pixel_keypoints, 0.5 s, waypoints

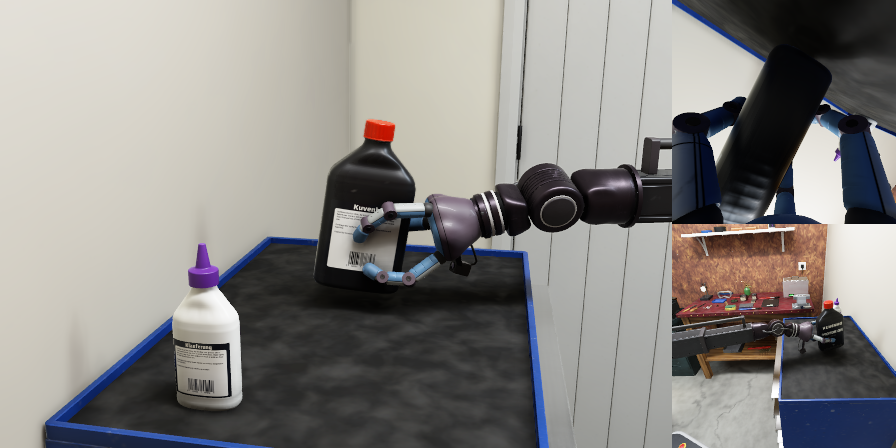R 41 32 961, -96 27 9, -2 25 -97, 54, tips 0 -51 147, 24 14 145, -21 15 145. Camera 357, 0 -97 -25

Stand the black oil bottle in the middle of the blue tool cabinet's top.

R613527456524571448528593460t500525496i494486495m498484497
